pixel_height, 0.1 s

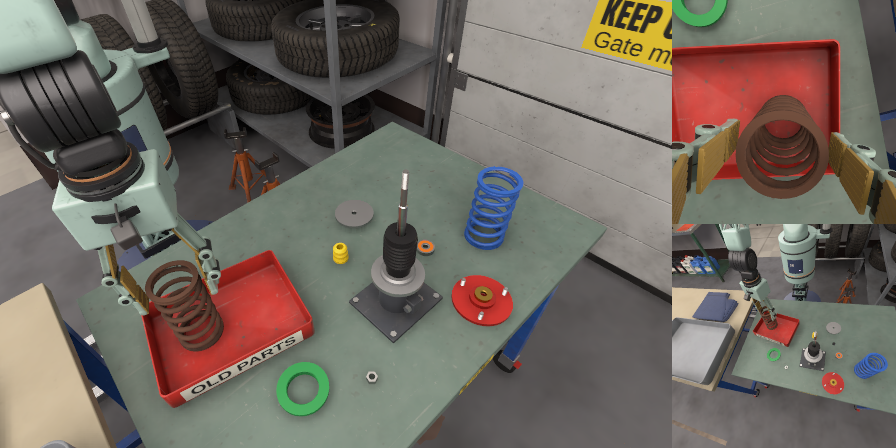R -297 525 383, 0 100 0, -95 0 -31, 101. Camera 665, -4 71 70, 100 6 0

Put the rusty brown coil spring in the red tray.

R175288141500500500501
